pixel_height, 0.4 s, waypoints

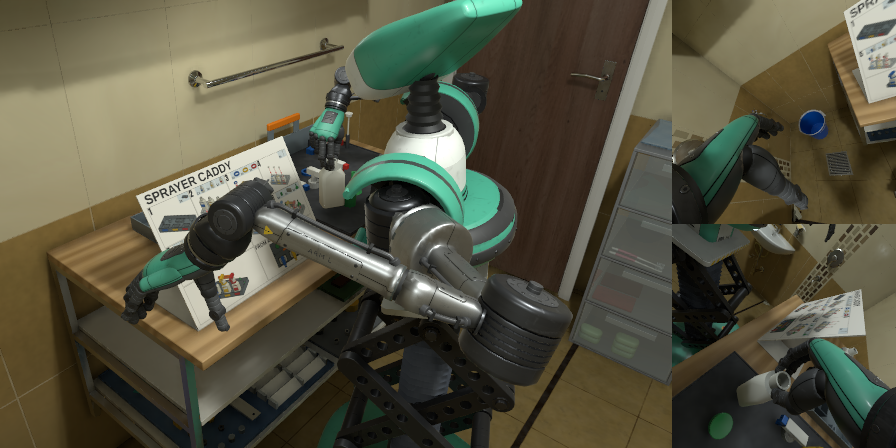R 13 631 1361, 2 100 0, -41 1 -91, 19, tips 16 27 124, 24 62 125, 6 61 126, -10 40 61, -20 40 55. L -190 515 595, 1 100 0, 96 -1 -27, 96, tips 15 12 123, 21 -106 124, 4 -106 125, -12 -107 122, -28 -104 102. Base. Camera 797, 2 52 86, 100 -4 0

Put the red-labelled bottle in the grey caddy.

R314159170501553500485t501522493i498490496m500489495r500501496l500501497 L182314282
